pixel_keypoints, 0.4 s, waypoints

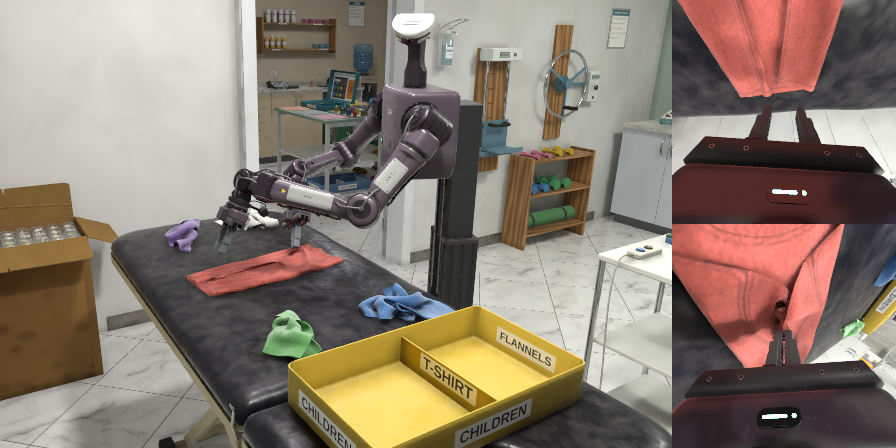R -135 69 2009, -1 91 -42, 57 -34 -75, 2. L -339 69 1780, -38 92 -1, 46 18 -87, 34. Base. Camera 1576, 2 -95 -31

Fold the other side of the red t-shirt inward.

R459483501456534503460529500 B500500500
